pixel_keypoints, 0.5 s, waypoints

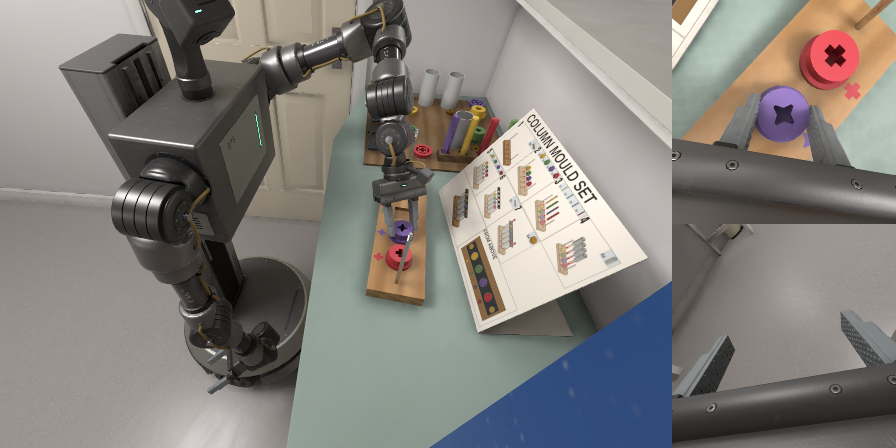R -401 488 1056, -82 57 -5, -33 -39 86, 110. L 155 9 763, 14 94 32, -95 23 -24, 48. Base. Camera 1487, 2 -67 -74

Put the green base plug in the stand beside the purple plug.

R407690499376747500376700500 L561430499549510498581499502 B500500500
